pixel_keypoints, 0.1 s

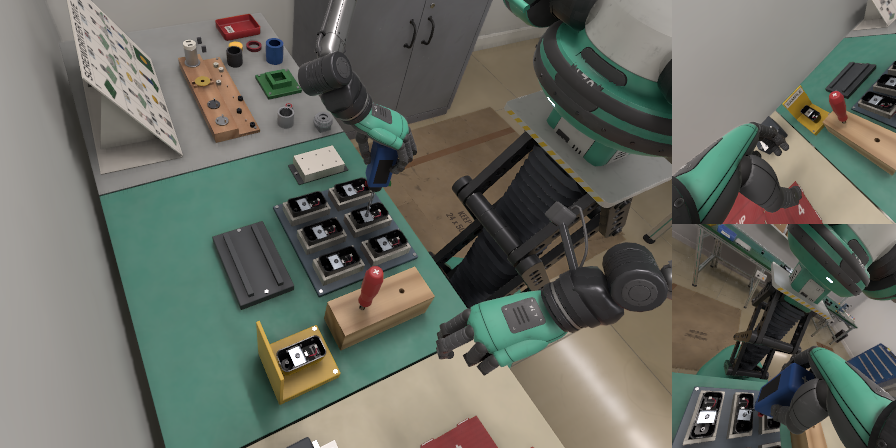R 86 -124 840, -1 57 82, 100 -1 2, 36, tips 13 21 124, 21 71 125, 4 73 125, -13 65 122, -27 67 109. L 186 163 622, -12 57 82, 97 -10 20, 54, tips 15 -12 124, 23 -81 125, 6 -81 126, -10 -40 66, -21 -40 59. Base. Camera 1584, 11 -59 -80

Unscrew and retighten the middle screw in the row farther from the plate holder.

R552326503534400503556400503t505541483i499476493m500484495r501498500l500500500 L670620500658668501606681499t500501500i500500500l500500500 B500500500
